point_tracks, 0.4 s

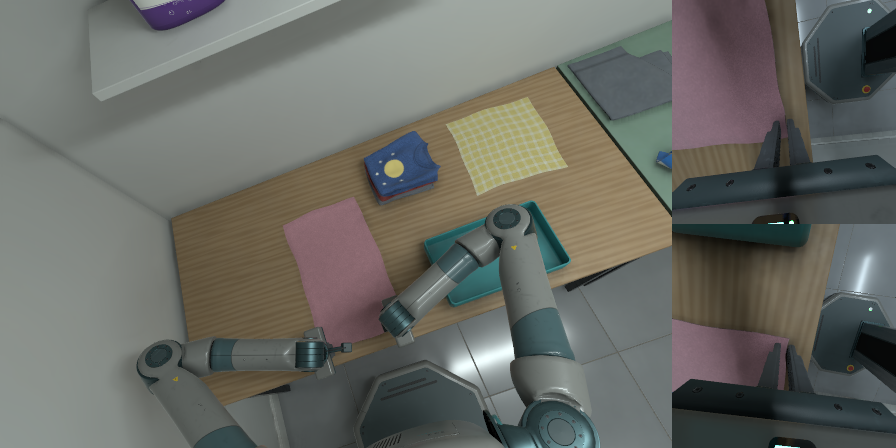R 191 302 1147, 17 29 94, 31 89 -33, 13. L -20 390 1159, 17 29 94, 31 89 -33, 13. Base. Camera 1207, -20 -36 -91
0: (397.3, 320.6, 1.034)
1: (396.0, 317.2, 1.152)
2: (400.1, 327.9, 1.141)
10: (320.3, 351.3, 1.046)
11: (330.2, 355.4, 1.153)
12: (326.9, 344.6, 1.164)
base: (0.000, 0.000, 0.000)

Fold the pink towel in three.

0: (396.3, 318.0, 1.038)
1: (395.7, 316.4, 1.155)
2: (398.6, 324.2, 1.147)
10: (319.5, 348.6, 1.049)
11: (329.0, 351.5, 1.158)
12: (326.7, 343.7, 1.166)
